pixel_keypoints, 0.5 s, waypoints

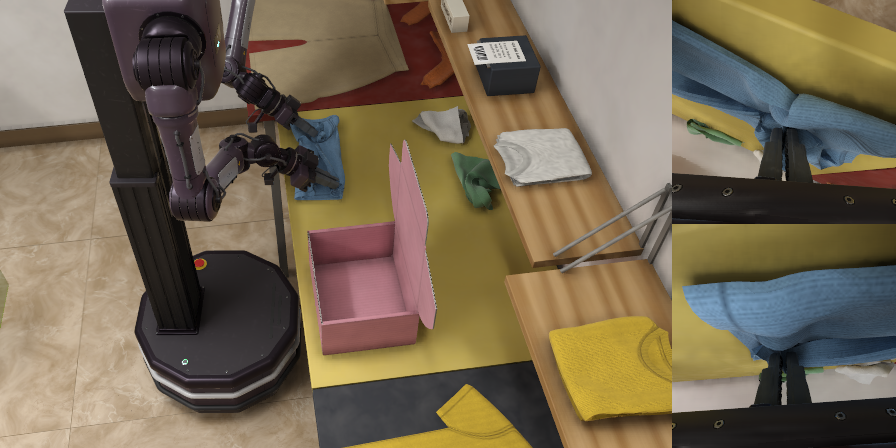R -7 -108 1919, 81 35 47, -6 -75 66, 5. L -64 -255 2037, 76 49 42, -17 -47 87, 3. Base. Camera 1397, -1 -66 -75

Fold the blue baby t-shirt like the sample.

R459412497498450492497428503 L442322501474353508477363494 B500500500
